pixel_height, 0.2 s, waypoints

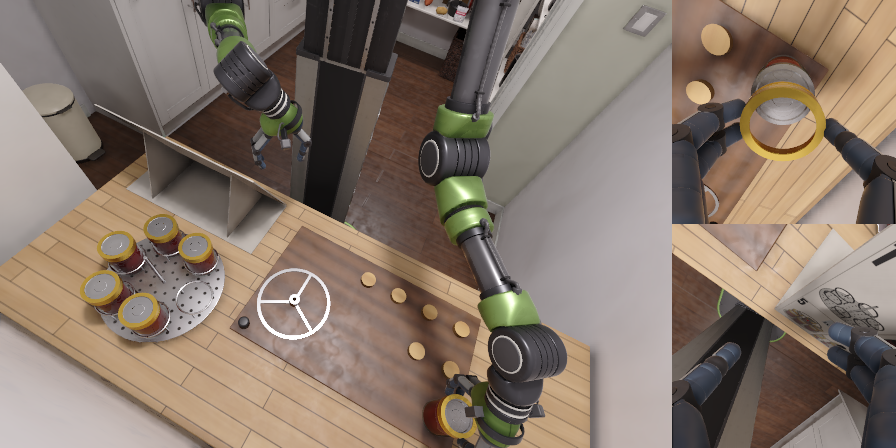R -47 570 550, 0 100 0, -96 0 -29, 77, tips 0 -48 146, 12 46 147, -12 46 147. L 335 654 22, 0 100 0, -4 0 -100, 65, tips 0 41 145, 12 -40 146, -12 -41 146. Base. Camera 800, 13 83 54, 99 -15 0

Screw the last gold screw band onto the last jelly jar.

R280157230500500500499i500500500m500500500 L459415144500499500485t500488498i500511499m500512499 B500500500
